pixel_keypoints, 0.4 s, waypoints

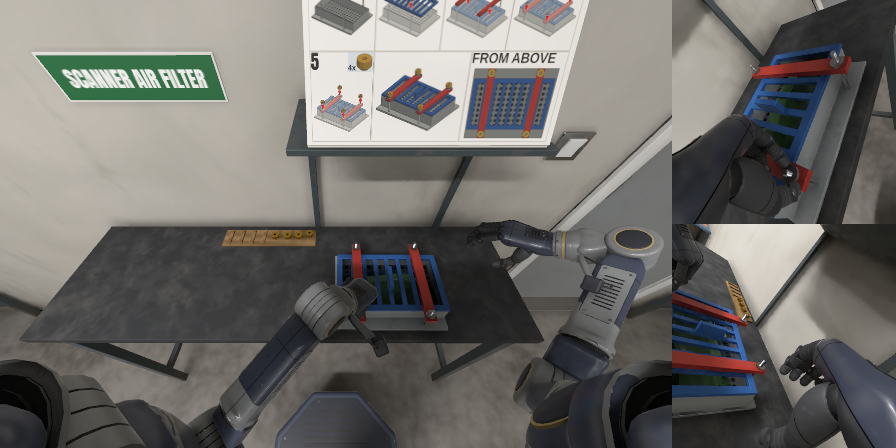R 377 75 604, -31 45 84, -76 -65 7, 65, tips 15 7 124, 21 86 126, 4 87 125, -12 87 122, -28 89 109. L 61 219 592, -1 66 75, -65 57 -51, 8, tips 15 -30 124, 15 -62 126, 7 -44 67, -10 -41 60, -21 -40 54. Base. Head 0 49. Camera 685, 0 -66 -75

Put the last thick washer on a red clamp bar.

R692513500658557500634527500t500500500i500500500m500500500r500500500l500500500 L528598504521635507526625500t499496499i501504499m500500500r500500500l501500500 B500500500
